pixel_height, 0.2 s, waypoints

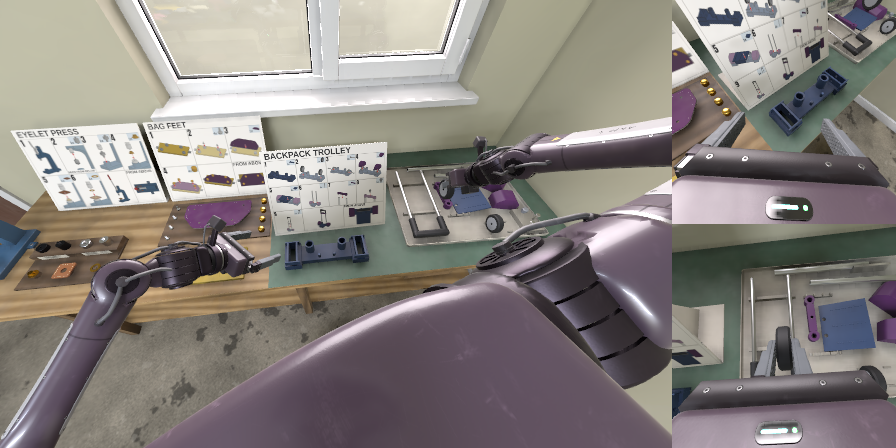R 379 527 542, -6 82 57, 99 0 11, 21. L -205 531 308, 47 65 60, 79 0 -62, 110. Base. Head -30 54. Camera 711, 0 81 58, 100 0 0

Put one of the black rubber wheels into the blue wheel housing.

R434187184500500500479 L260245180 E501500
